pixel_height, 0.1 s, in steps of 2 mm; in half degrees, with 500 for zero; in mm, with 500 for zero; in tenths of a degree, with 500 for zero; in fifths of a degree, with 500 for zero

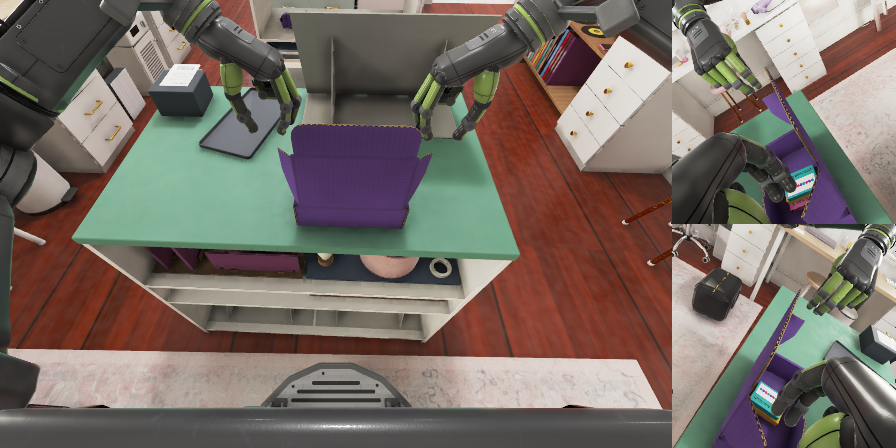R 164 281 369, -5 99 -14, -100 -4 9, 31, tips 15 24 124, 24 70 125, 6 70 125, -10 40 66, -21 39 60. L -107 279 383, 5 99 -15, -100 5 3, 31, tips 15 -24 124, 23 -70 125, 6 -70 125, -10 -40 66, -21 -39 59. Base. Head 0 55. Camera 1227, 0 82 57, 100 0 0

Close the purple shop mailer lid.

R446132472495517505501t500499500i500500500m500500500r500500500l500500500 L263125473494483496501t500501500i500500500m500500500r500500499l500500500 B500500500 E501500
